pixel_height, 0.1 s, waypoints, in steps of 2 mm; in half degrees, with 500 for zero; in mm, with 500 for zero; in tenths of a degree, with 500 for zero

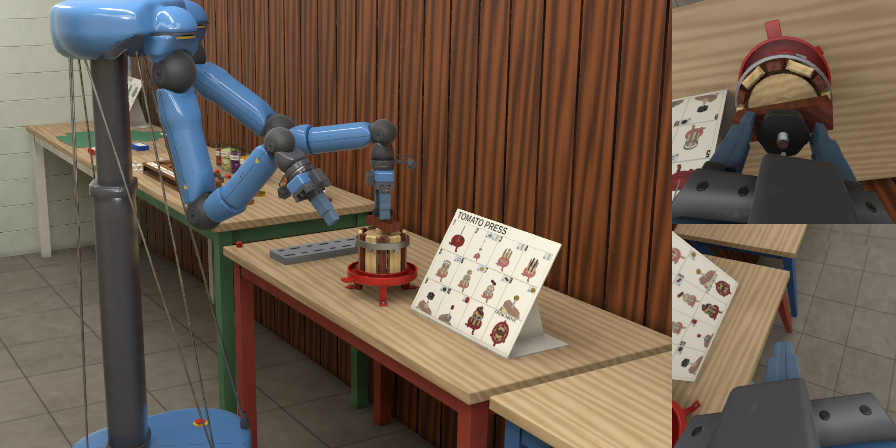R -13 580 2324, 55 75 -37, -56 0 -83, 0. L 127 673 2772, 0 100 0, -13 0 99, 67. Base. Camera 1673, 0 25 97, 100 0 0

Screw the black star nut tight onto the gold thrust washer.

R330217547 L382211500500455500500 B501500500
